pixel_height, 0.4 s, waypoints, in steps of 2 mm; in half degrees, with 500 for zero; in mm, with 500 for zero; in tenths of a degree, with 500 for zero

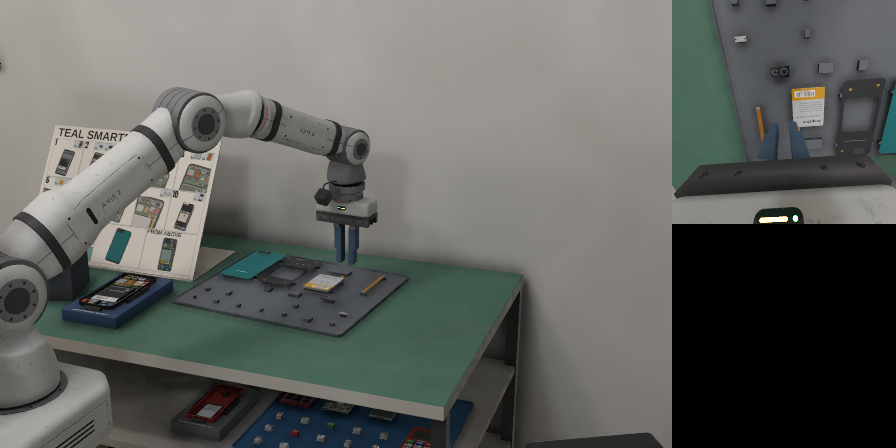R 15 666 1813, -1 100 -1, -90 0 44, 15. Base. Camera 1539, 0 31 95, 100 1 0

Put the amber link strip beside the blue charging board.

R372266424500501499500 B499500500
